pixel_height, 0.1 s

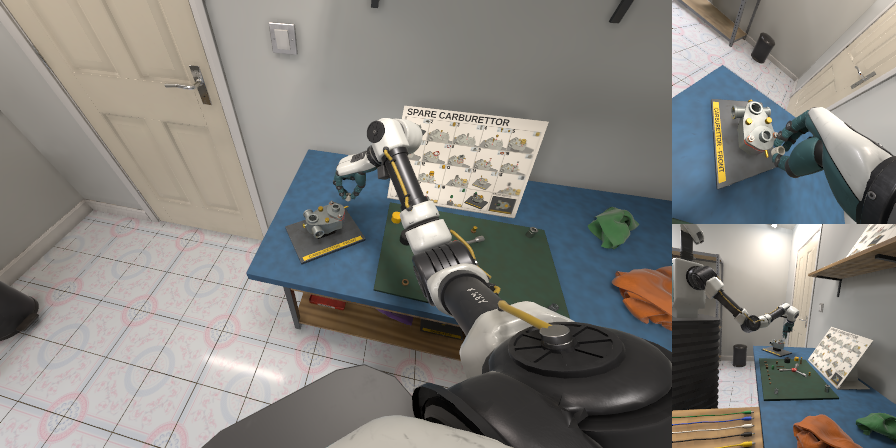R 36 543 575, -5 100 2, -96 -5 27, 8, tips 16 33 125, 24 56 125, 7 57 125, -10 41 60, -21 40 55. Base. Head -26 49. Camera 694, 0 76 65, 100 0 0

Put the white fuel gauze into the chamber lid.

R336197147499480501492t501505499i499498499m500498499r500500500l500500500 B500500500 E501500
